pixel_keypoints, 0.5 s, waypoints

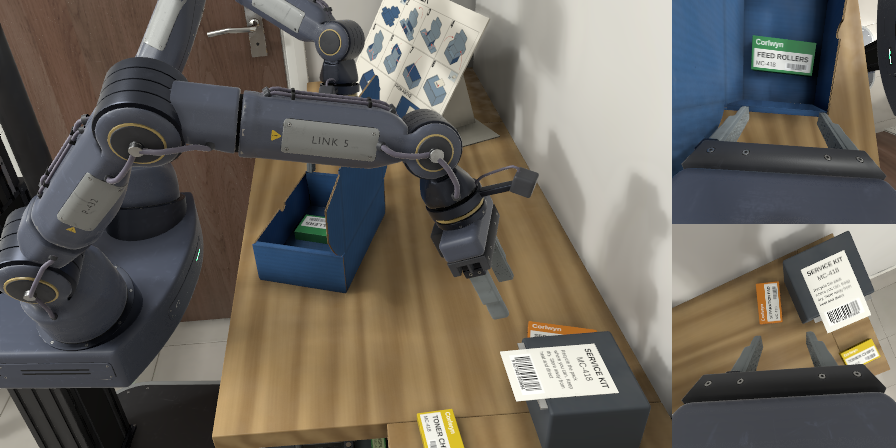R 210 84 813, 48 79 39, -29 56 -77, 63. L 6 -102 1163, 0 94 34, -94 -12 32, 100. Base. Camera 1507, -8 -82 -56

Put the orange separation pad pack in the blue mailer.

R672533543711605536710668538 L503323504470416505535425504 B500500500
